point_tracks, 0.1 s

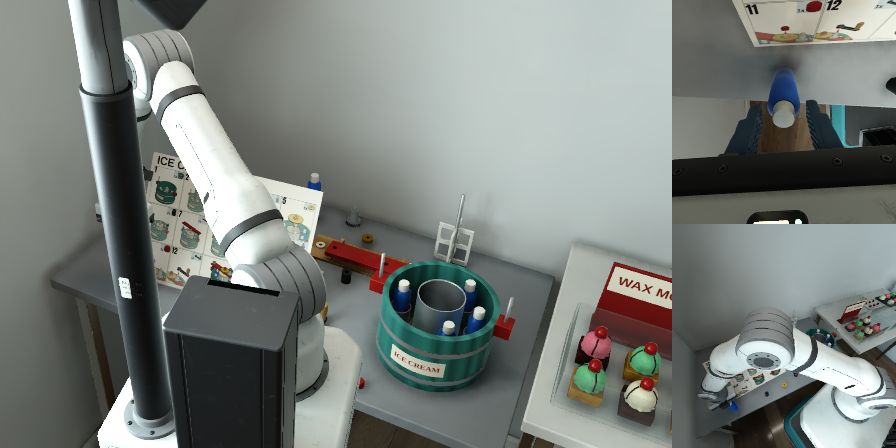R -455 53 1522, -6 80 60, 96 21 -19, 44. Base. Camera 1852, 6 -80 -59
0: (122.4, 202.6, 1.450)
1: (115.9, 243.9, 1.528)
2: (142.2, 250.3, 1.516)
base: (0.000, 0.000, 0.000)

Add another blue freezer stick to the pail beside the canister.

0: (122.4, 202.3, 1.450)
1: (121.6, 245.0, 1.525)
2: (136.4, 248.6, 1.518)
